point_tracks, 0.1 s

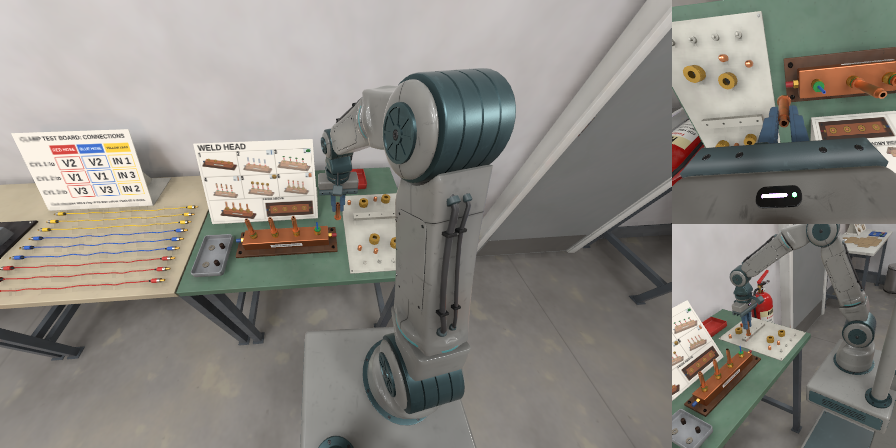R 6 -54 720, 0 65 76, -100 5 -4, 14. Base. Head -2 50. Camera 677, 0 -65 -76
0: (337.0, 175.9, 0.629)
1: (342.2, 205.8, 0.721)
2: (331.5, 206.3, 0.719)
base: (0.000, 0.000, 0.000)
head: (-0.043, 0.866)

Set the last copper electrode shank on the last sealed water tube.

0: (320.9, 175.5, 0.619)
1: (325.8, 205.9, 0.711)
2: (319.4, 206.3, 0.710)
head: (-0.041, 0.866)
